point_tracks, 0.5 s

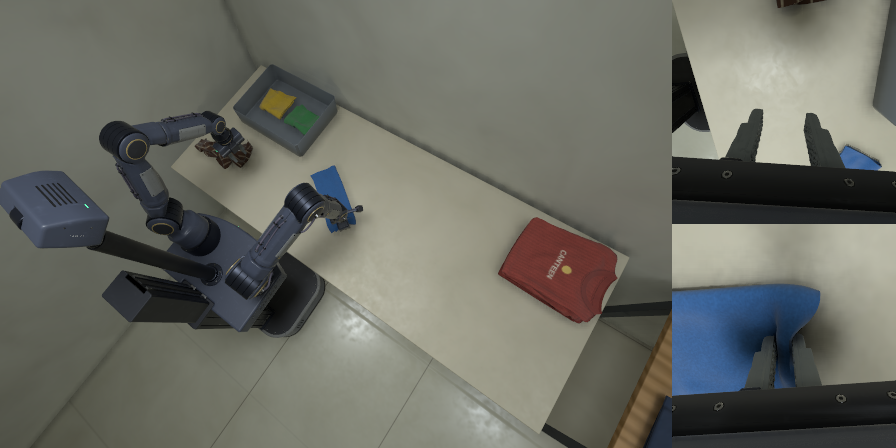R 31 -13 1403, 14 17 98, 33 92 -21, 15. L -407 -289 1315, 13 30 94, 70 -71 13, 40. Base. Camera 1341, -13 -30 -94
0: (338.6, 214.8, 1.286)
1: (340.6, 216.5, 1.407)
2: (343.3, 223.7, 1.400)
10: (225.0, 138.3, 1.202)
11: (243.3, 149.4, 1.319)
12: (232.8, 159.1, 1.311)
base: (0.000, 0.000, 0.000)

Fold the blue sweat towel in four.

0: (338.8, 215.0, 1.288)
1: (341.1, 217.5, 1.408)
2: (343.1, 223.1, 1.402)
10: (225.0, 138.3, 1.201)
11: (243.4, 149.5, 1.319)
12: (232.9, 159.1, 1.311)
